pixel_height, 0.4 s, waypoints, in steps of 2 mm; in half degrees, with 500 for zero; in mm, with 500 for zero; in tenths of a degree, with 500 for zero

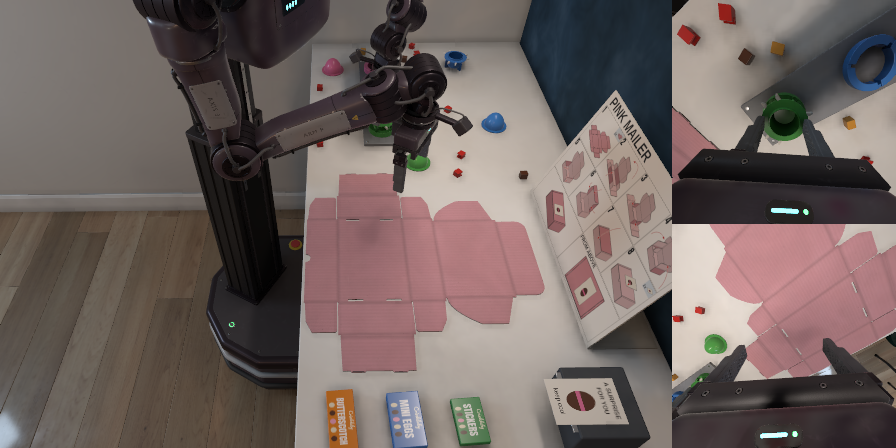R 148 714 774, 0 100 0, -49 0 -87, 110. L 119 838 1117, 0 100 -1, 60 0 80, 55. Base. Camera 1698, 0 75 66, 100 1 0

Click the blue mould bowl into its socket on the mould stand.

R410167492500500500500 L382111433500500500506 B500500500
